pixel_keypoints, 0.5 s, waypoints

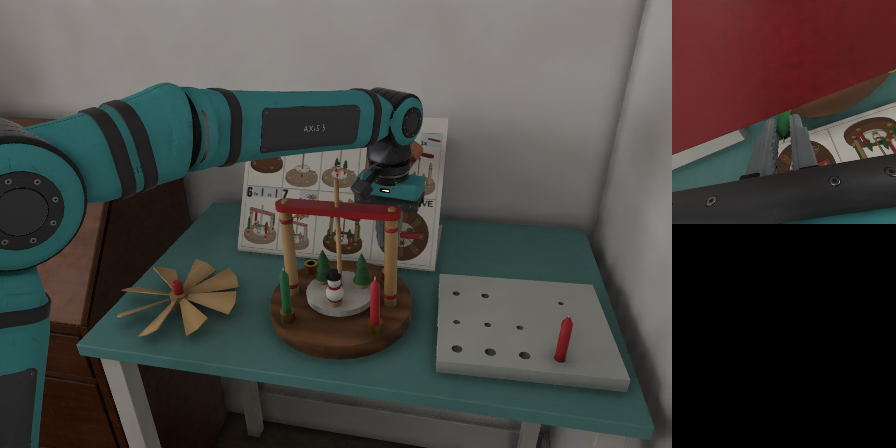R 94 27 947, 4 88 48, -92 -16 36, 14. Camera 1394, -4 -88 -48

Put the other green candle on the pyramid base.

R552428500564524497539517502
